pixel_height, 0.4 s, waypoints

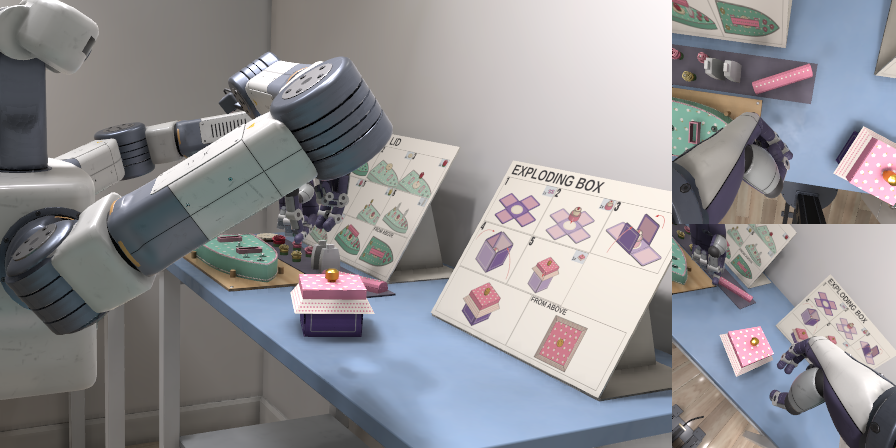R -27 240 1305, 0 100 0, 75 0 66, 33, tips 15 23 125, 23 71 125, 6 71 125, -10 40 66, -21 39 60. L -57 324 1605, -15 65 -75, -30 -75 -59, 0, tips 21 -44 81, 18 -47 124, 6 -44 74, -10 -40 66, -22 -38 59. Base. Camera 434, 1 18 98, 100 -4 0

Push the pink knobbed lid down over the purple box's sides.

done
